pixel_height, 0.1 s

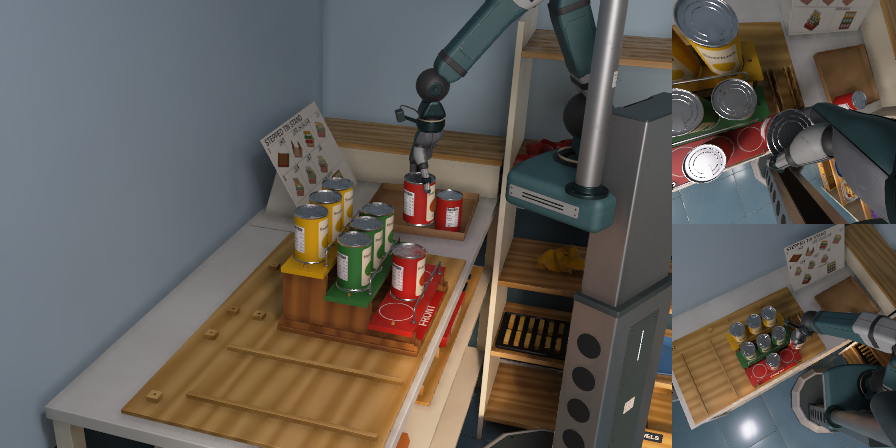R 214 692 1747, 13 80 -59, -17 60 78, 86, tips 17 31 127, 24 130 111, 4 134 118. Base. Camera 969, 0 41 91, 100 -1 0

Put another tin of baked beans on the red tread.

R427197275500495500485t502529491i499490507m500500499 B500500500
